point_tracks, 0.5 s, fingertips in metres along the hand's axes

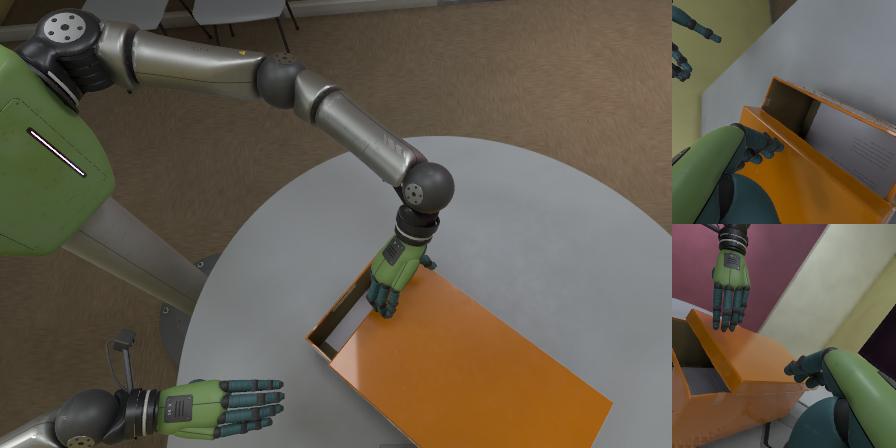R -140 272 622, 57 26 78, 82 -27 -51, 96, tips 15 -12 123, 21 106 124, 4 106 125, -13 107 122, -28 104 102. L 126 110 703, 43 56 71, 81 -59 -3, 96, tips 15 12 123, 21 -105 124, 4 -106 126, -13 -107 122, -27 -101 104. Camera 918, -8 -44 -90
0: (183.8, 397.2, 0.529)
1: (225.0, 391.3, 0.652)
2: (274.9, 388.2, 0.593)
3 thumb: (0.015, -0.012, 0.123)
4 index: (0.021, 0.106, 0.124)
5 middle: (0.004, 0.106, 0.125)
6 ring: (-0.013, 0.107, 0.122)
7 little: (-0.028, 0.104, 0.102)
10: (381.1, 249.2, 0.619)
11: (429.4, 264.3, 0.702)
12: (378.0, 301.0, 0.705)
13 thumb: (0.015, 0.012, 0.123)
14 index: (0.021, -0.105, 0.124)
15 middle: (0.004, -0.106, 0.126)
16 ring: (-0.013, -0.107, 0.122)
17 little: (-0.027, -0.101, 0.104)

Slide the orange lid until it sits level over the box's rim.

0: (184.0, 397.2, 0.529)
1: (225.1, 391.3, 0.652)
2: (275.1, 388.3, 0.593)
10: (401.1, 241.3, 0.623)
11: (432.8, 256.0, 0.726)
12: (395.5, 302.3, 0.692)
14 index: (0.021, -0.106, 0.124)
15 middle: (0.004, -0.107, 0.125)
17 little: (-0.028, -0.105, 0.102)
